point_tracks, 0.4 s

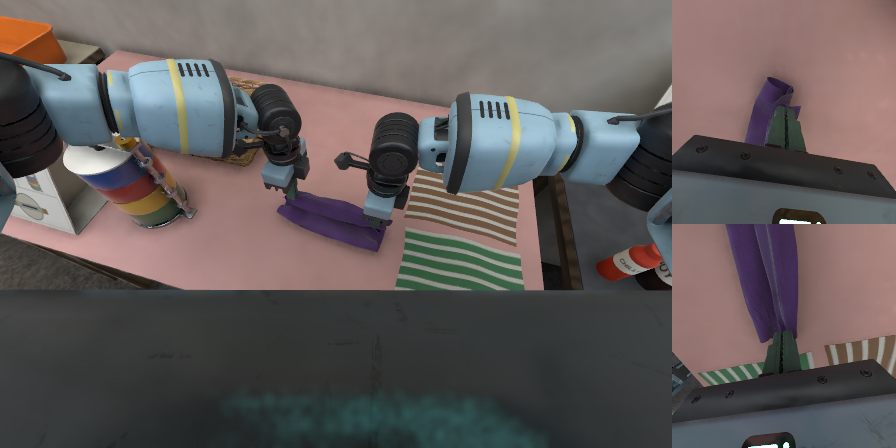R 85 -10 568, 0 50 87, 30 -83 48, 1. L -101 -72 608, -1 50 87, 30 -82 48, 2. Base. Head 0 60. Camera 1353, 0 -50 -87
0: (383.8, 183.0, 0.464)
1: (373.5, 222.3, 0.563)
2: (375.8, 214.2, 0.573)
10: (282.8, 153.6, 0.504)
11: (292.9, 188.0, 0.613)
12: (289.3, 195.2, 0.603)
base: (0.000, 0.000, 0.000)
head: (0.001, 1.048)

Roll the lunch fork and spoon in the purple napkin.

0: (377.3, 208.0, 0.453)
1: (367.9, 244.2, 0.551)
2: (370.4, 235.0, 0.562)
10: (275.2, 175.0, 0.494)
11: (286.9, 206.0, 0.603)
12: (282.9, 214.1, 0.592)
